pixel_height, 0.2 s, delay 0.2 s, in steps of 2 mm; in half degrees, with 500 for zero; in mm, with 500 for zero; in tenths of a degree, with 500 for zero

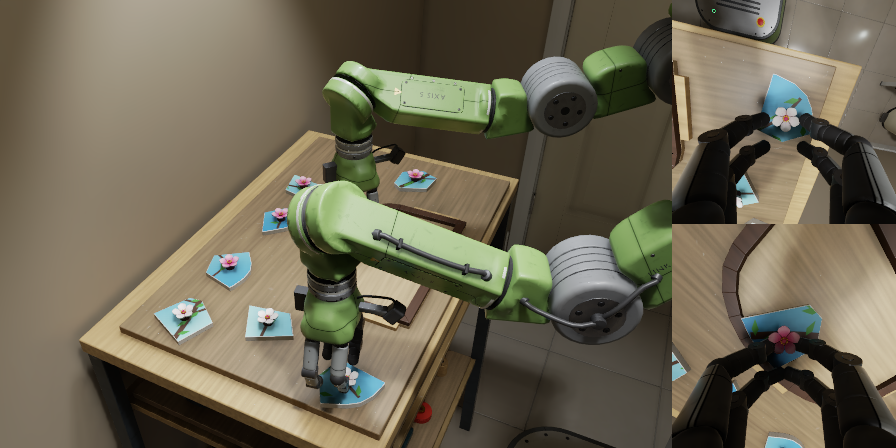R 20 673 892, 0 100 1, 39 1 -92, 14, tips 18 -14 146, 18 16 146, -18 5 142, -18 -6 143. L -12 675 572, 1 100 0, -28 0 -96, 32, tips 18 24 147, 18 -24 147, -18 -24 147, -18 24 147. Base. Camera 1566, -1 60 80, 100 2 0

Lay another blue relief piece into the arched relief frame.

R352225444500500500487t500516493i500476489m500486492r500514493 L335371440500500500499t500499500i500500500m500500500r500500500 B500500500
